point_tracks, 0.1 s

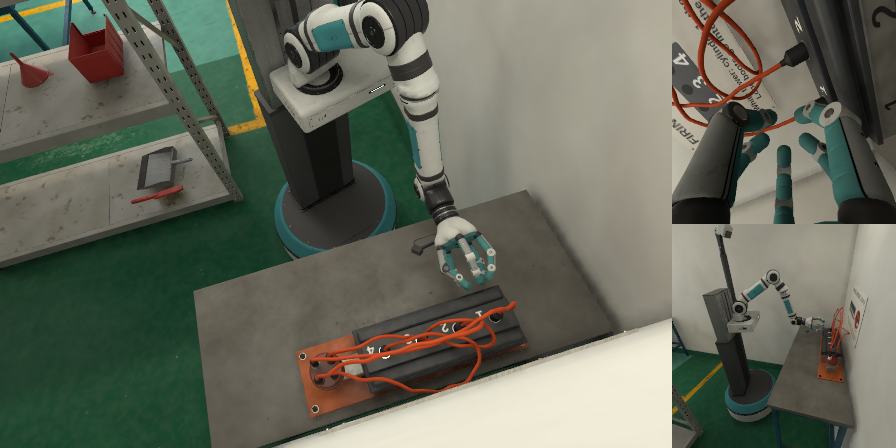R 314 124 852, 30 88 -38, 95 -25 19, 36, tips 0 -26 147, 29 -8 148, 15 21 146, -15 21 147, -25 -8 147. Base. Camera 1828, -9 -44 -89
0: (452.1, 231.1, 0.897)
1: (463.2, 281.6, 0.846)
2: (485.3, 274.8, 0.857)
3: (0.000, -0.026, 0.147)
4: (0.029, -0.008, 0.148)
5: (0.015, 0.021, 0.146)
6: (-0.015, 0.021, 0.147)
7: (-0.025, -0.008, 0.147)
base: (0.000, 0.000, 0.000)

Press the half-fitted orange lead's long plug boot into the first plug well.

0: (431.4, 219.0, 0.886)
1: (435.5, 271.5, 0.846)
2: (462.6, 264.4, 0.858)
3: (0.000, -0.033, 0.147)
4: (0.031, -0.010, 0.147)
5: (0.019, 0.027, 0.146)
6: (-0.019, 0.027, 0.147)
7: (-0.032, -0.010, 0.147)
